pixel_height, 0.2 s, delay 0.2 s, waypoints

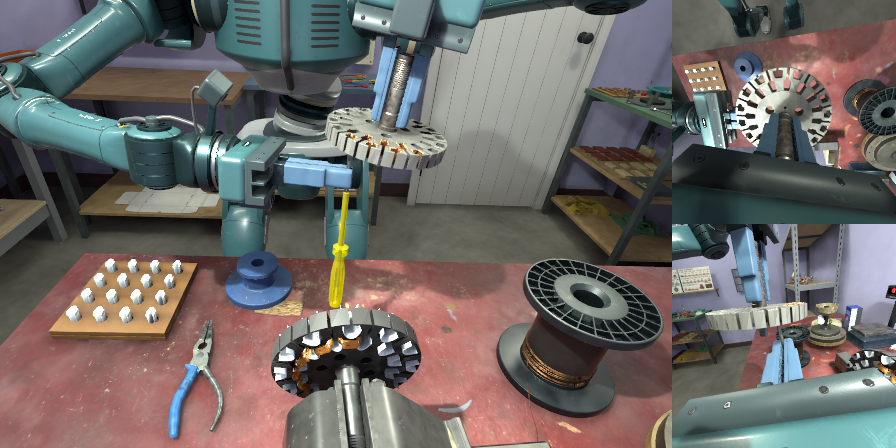R 14 179 384, 100 4 -8, -8 -13 -99, 3. L 65 113 409, -14 99 2, 94 14 -32, 17. Base. Camera 432, 2 53 85, 100 -4 0

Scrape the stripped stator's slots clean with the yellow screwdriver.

R338173257500500499497 L391106325500495500483 B500500500
